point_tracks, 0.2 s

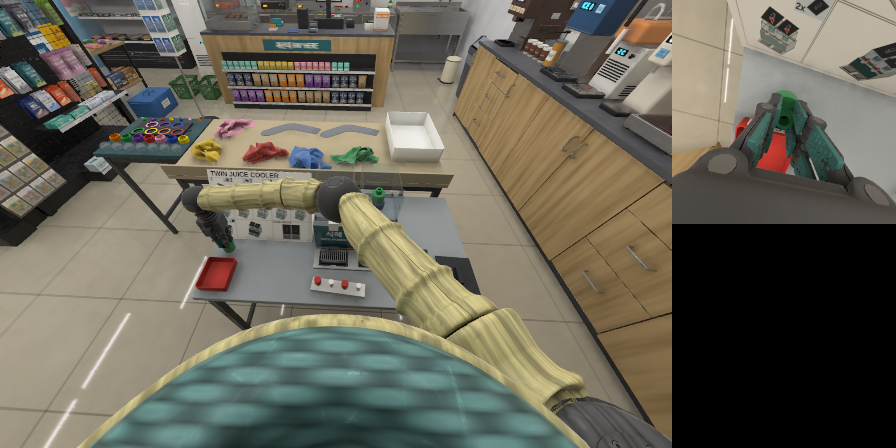R -445 68 899, 0 63 78, 100 4 -3, 17. Base. Head 1 50. Camera 815, 0 -64 -77
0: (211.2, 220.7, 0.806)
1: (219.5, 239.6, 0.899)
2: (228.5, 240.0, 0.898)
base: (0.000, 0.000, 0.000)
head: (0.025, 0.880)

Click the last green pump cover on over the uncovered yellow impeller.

0: (209.5, 210.8, 0.770)
1: (219.3, 231.6, 0.864)
2: (226.7, 232.0, 0.863)
